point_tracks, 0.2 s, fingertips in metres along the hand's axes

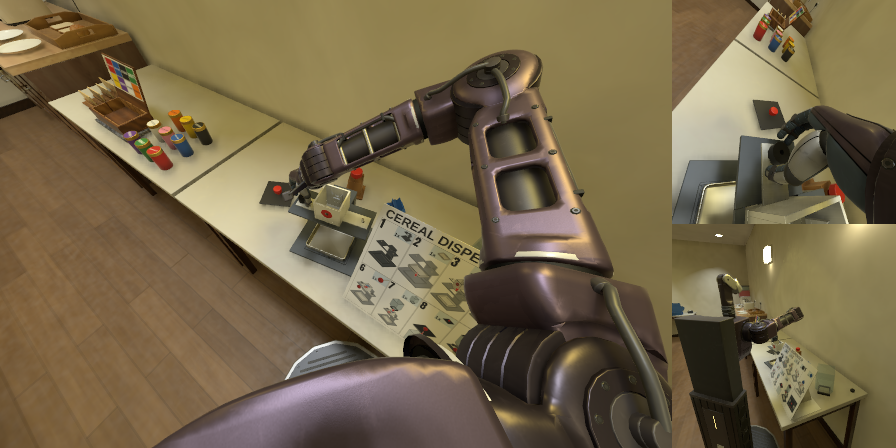R -89 -72 601, 0 56 83, -55 -69 47, 37, tips 12 14 104, 20 64 105, 5 64 105, -8 34 56, -18 33 50. Base. Camera 636, 0 -56 -83
0: (295.3, 160.9, 0.502)
1: (307.1, 203.2, 0.588)
2: (296.7, 189.6, 0.615)
3 thumb: (0.012, 0.014, 0.104)
4 index: (0.020, 0.064, 0.105)
5 middle: (0.005, 0.064, 0.105)
6 ring: (-0.008, 0.034, 0.056)
7 little: (-0.018, 0.033, 0.050)
base: (0.000, 0.000, 0.000)

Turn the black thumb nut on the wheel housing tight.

0: (295.7, 161.0, 0.503)
1: (305.3, 200.7, 0.593)
2: (298.9, 192.1, 0.610)
3 thumb: (0.012, 0.026, 0.104)
4 index: (0.020, 0.053, 0.105)
5 middle: (0.005, 0.052, 0.105)
7 little: (-0.017, 0.033, 0.050)
